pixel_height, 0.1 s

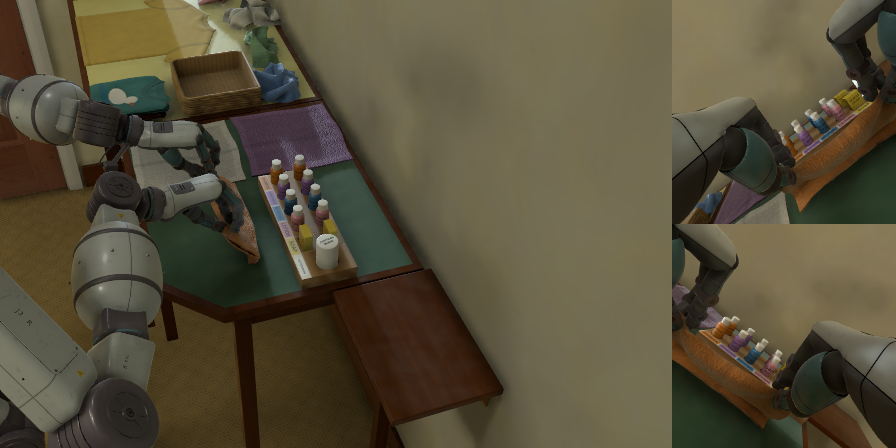R -184 1025 1105, 47 87 16, 77 -49 42, 0, tips 22 43 155, 31 63 155, 5 62 155. L -245 1028 1274, 46 87 16, -86 49 -15, 0, tips 22 -43 154, 30 -63 155, 6 -62 154. Base. Camera 1134, 2 68 73, 100 -3 0

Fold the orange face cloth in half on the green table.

R221226097499500501500t501526492i498487495m501492496 L202174094499500501500t502477492i499515494m500505498 B500500500
